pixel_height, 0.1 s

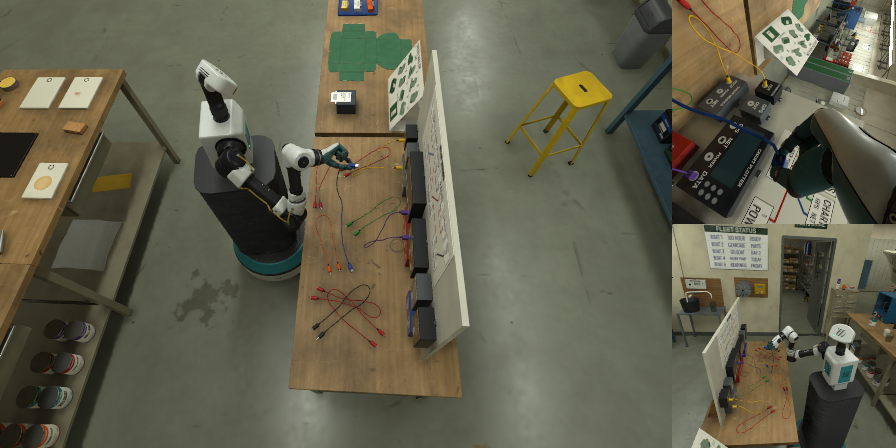R -3 1141 864, 85 47 -24, 21 13 97, 3, tips 15 34 124, 16 59 125, 7 45 63, -10 43 56, -22 42 50. Base. Camera 1562, -4 88 47, 100 5 0

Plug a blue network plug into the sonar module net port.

R350163368505490506497t505534484i507466481m500500501r500500500l500500500 B500500500
